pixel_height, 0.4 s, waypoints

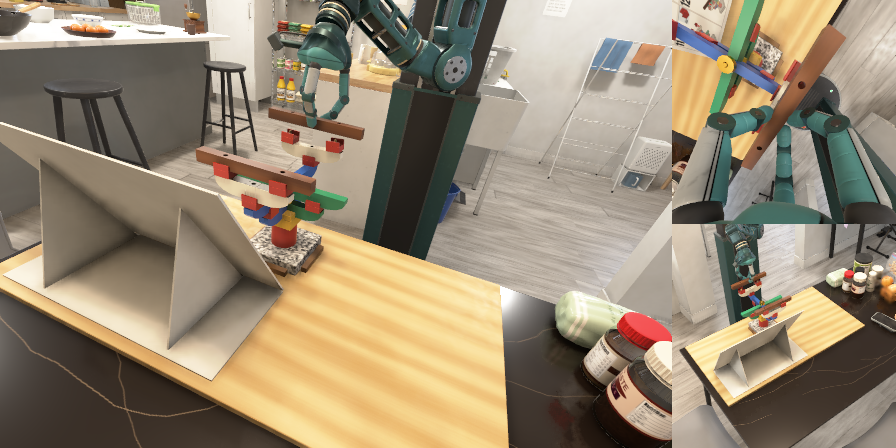R -16 179 666, -4 100 -7, 36 8 93, 15, tips 0 -23 153, 11 6 149, -11 6 150. Base. Camera 444, 6 54 84, 99 -12 0

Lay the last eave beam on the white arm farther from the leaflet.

R316117265500500500485t500518492i495491496m506491495 B501500500
